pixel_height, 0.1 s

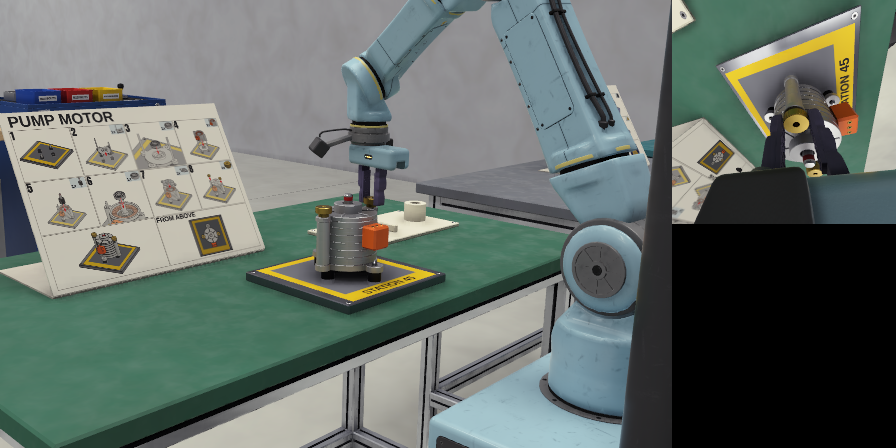R 57 246 1280, 0 100 0, 64 0 -77, 24. Camera 382, 1 23 97, 100 -2 0

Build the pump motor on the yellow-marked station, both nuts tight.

R368194136500553500492
